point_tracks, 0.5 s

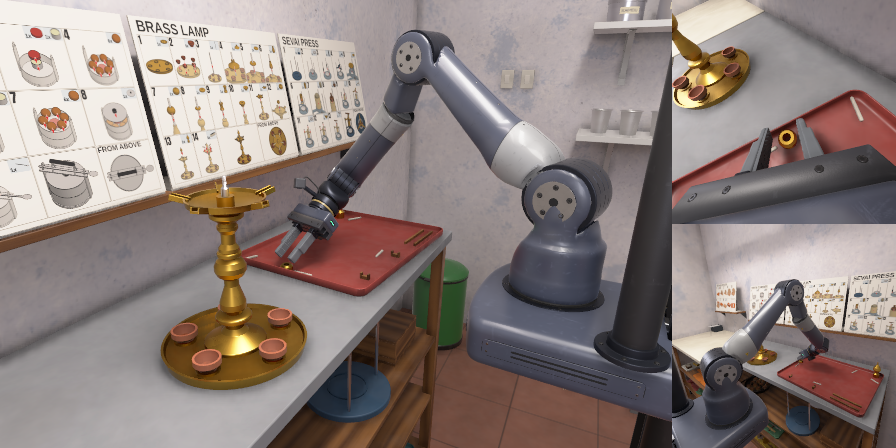R -108 66 1027, -57 75 -32, -69 -23 68, 37. Base. Camera 427, 0 -95 -31
0: (318.0, 212.4, 1.066)
1: (294.5, 256.2, 1.008)
2: (278.6, 249.1, 1.047)
base: (0.000, 0.000, 0.000)

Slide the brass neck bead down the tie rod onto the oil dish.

0: (317.2, 222.6, 1.070)
1: (293.3, 266.6, 1.012)
2: (277.8, 259.2, 1.052)
